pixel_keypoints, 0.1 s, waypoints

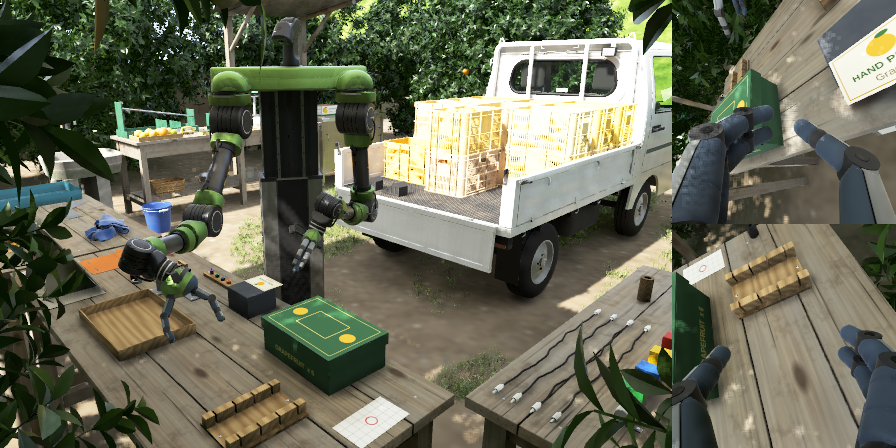R -348 252 1260, 44 85 -28, -87 32 -38, 109, tips 0 -63 146, 12 62 147, -12 62 147. L -124 135 1638, -35 71 -61, -28 54 79, 20, tips 0 19 145, 12 -18 146, -12 -18 146. Base. Camera 1590, -1 -95 -30

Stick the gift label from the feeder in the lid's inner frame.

R343586500385634502333667498t500500500i500500500m500499500 L471516514454561521451554527t500500500i500500500m500500500 B500500500
